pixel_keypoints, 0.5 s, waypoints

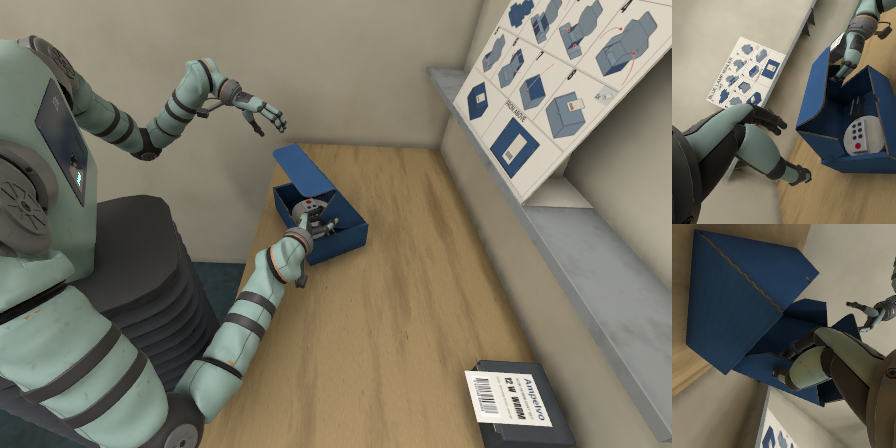R -2 -13 714, 87 -23 43, -47 -61 63, 0, tips 14 36 102, 17 46 104, 3 47 104. L -173 -249 802, 46 61 65, -82 0 58, 64, tips 13 -1 105, 18 -78 105, 3 -77 105. Base. Camera 1405, 3 -73 -68

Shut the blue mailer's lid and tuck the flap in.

R451509501500494501496487501t504519490i500490496m500497499 L421286462429363447460350464t500502500i500499500m500498500 B500500500
